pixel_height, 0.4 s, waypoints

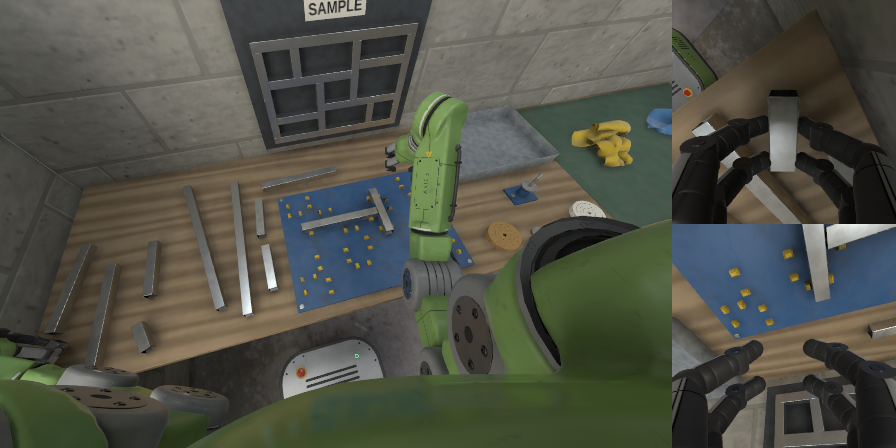R 193 513 507, 1 89 45, -100 0 2, 34, tips 18 -25 146, 18 25 146, -18 25 146, -18 -26 146. L -656 633 28, 2 100 7, -94 0 33, 19, tips 18 17 146, 18 -19 146, -18 -18 146, -18 17 146. Base. Camera 681, 1 86 51, 100 -1 0

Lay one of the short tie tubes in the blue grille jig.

R402162168500500500499t500500500i500500500m500500500r500500500 L095303077500490500485t500484493i500525489m500524490r500478490 B500500500
